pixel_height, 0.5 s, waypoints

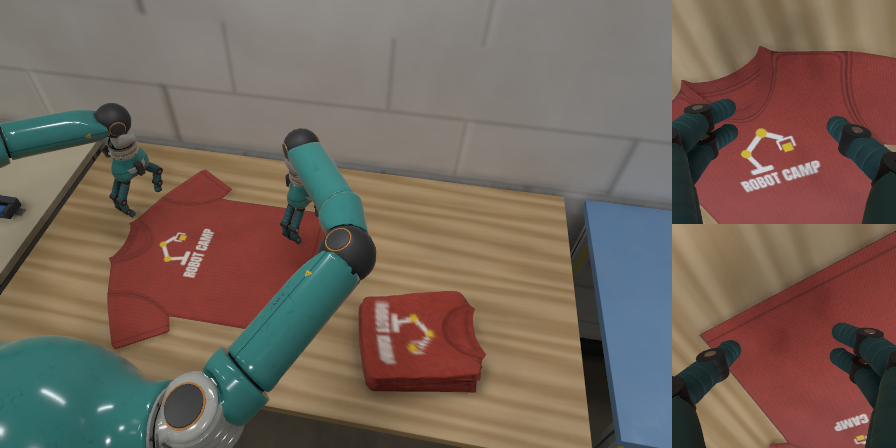R -72 946 818, 0 100 1, -57 1 -82, 75, tips 0 -45 146, 12 47 146, -12 47 146. L -471 947 903, -1 100 0, 58 0 82, 75, tips 0 45 146, 12 -47 146, -12 -47 146. Base. Camera 1049, 0 76 65, 100 1 0

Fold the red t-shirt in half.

R310224064500465499484t500507500i500490500m500490500 L150200064501464500485t500493500i500510500m500510500
